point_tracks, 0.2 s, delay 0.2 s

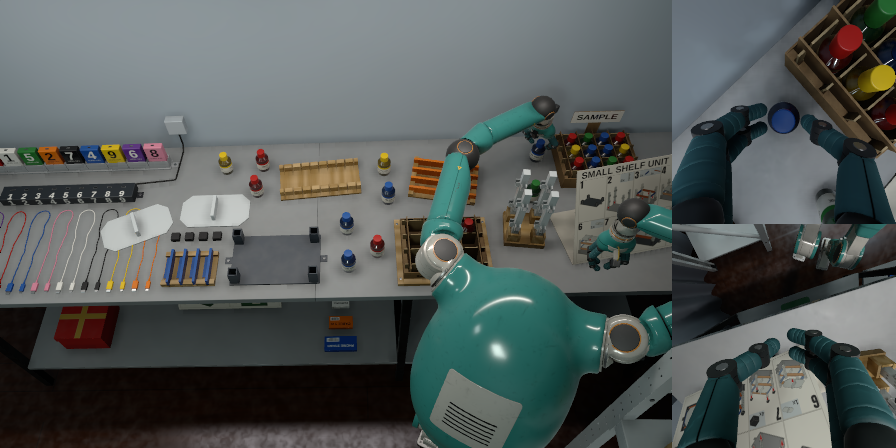R 721 109 1580, 6 57 82, -96 -18 19, 8, tips 0 -13 145, 12 11 146, -12 12 146. L 676 -271 1927, 30 30 91, 70 58 -42, 37, tips 0 28 146, 12 -26 147, -12 -26 147. Base. Camera 1551, -5 -57 -82
0: (616.6, 238.7, 1.482)
1: (607.0, 264.3, 1.577)
2: (596.2, 262.3, 1.582)
3: (0.000, -0.013, 0.145)
4: (0.012, 0.011, 0.146)
5: (-0.012, 0.012, 0.146)
10: (540.9, 124.6, 1.818)
11: (547.3, 145.4, 1.915)
12: (532.7, 136.4, 1.939)
13: (0.000, 0.028, 0.146)
14: (0.012, -0.026, 0.147)
15: (-0.012, -0.026, 0.147)
base: (0.000, 0.000, 0.000)

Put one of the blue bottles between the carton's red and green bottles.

0: (616.6, 238.8, 1.482)
1: (607.1, 264.3, 1.577)
2: (596.3, 262.3, 1.582)
3: (0.000, -0.012, 0.145)
10: (540.6, 125.5, 1.821)
11: (545.7, 145.4, 1.920)
12: (533.8, 138.0, 1.940)
13: (0.000, 0.022, 0.146)
14: (0.012, -0.021, 0.147)
15: (-0.012, -0.021, 0.147)
